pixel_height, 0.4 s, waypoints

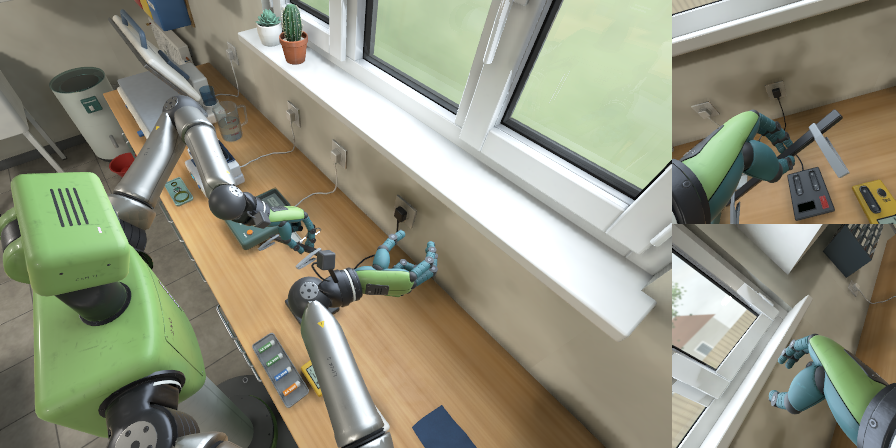R 148 527 384, 54 1 84, 84 0 -54, 44, tips 15 17 125, 24 76 125, 6 76 125, -10 40 66, -21 39 59. L -76 689 494, 32 91 -27, -73 6 -68, 10, tips 15 -34 124, 23 -59 125, 6 -59 126, -11 -42 56, -22 -42 51. Camera 981, 0 77 63, 100 0 0

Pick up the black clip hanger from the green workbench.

R408240452500500500501t500500500i500500500m500500500r499500500l501500500 L331200421467491465490t503477491i498510496m499514494r500500500l501501500
